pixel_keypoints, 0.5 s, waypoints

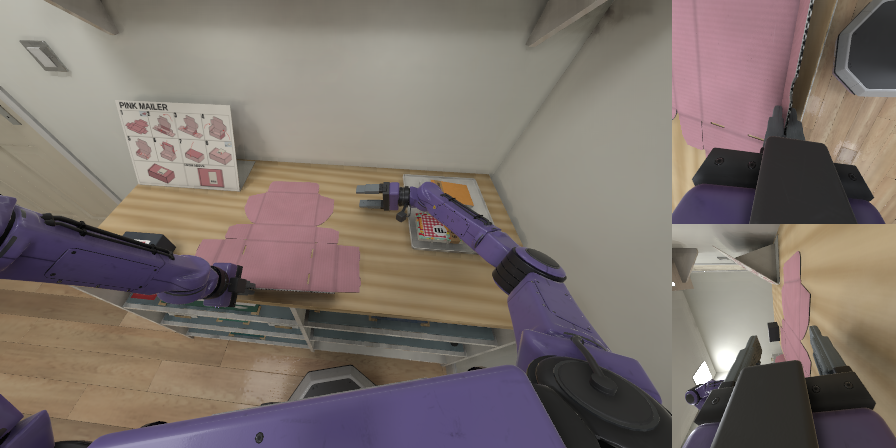R 87 -92 773, -96 -3 26, 22 49 84, 70. L -238 175 618, 23 35 91, -6 94 -35, 7. Base. Head -8 52. Camera 1450, 0 -61 -79

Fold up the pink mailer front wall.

R561458500523446500526469500 L385586483418600484419589480 B500500500
